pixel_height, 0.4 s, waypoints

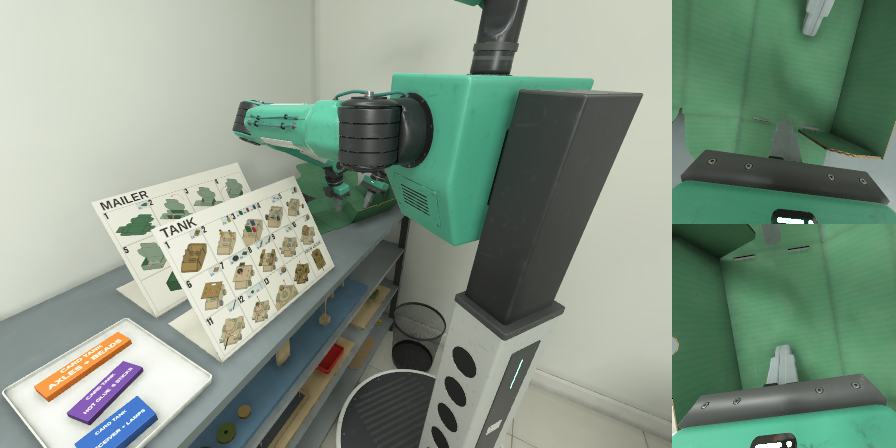R 147 529 1243, -33 93 -17, -64 -8 76, 0. L 24 506 1153, 14 97 19, 65 6 -76, 0. Base. Camera 547, 1 45 89, 100 -3 0

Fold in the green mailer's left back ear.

R366208002498500498501 L314208040499500498500 B500500500
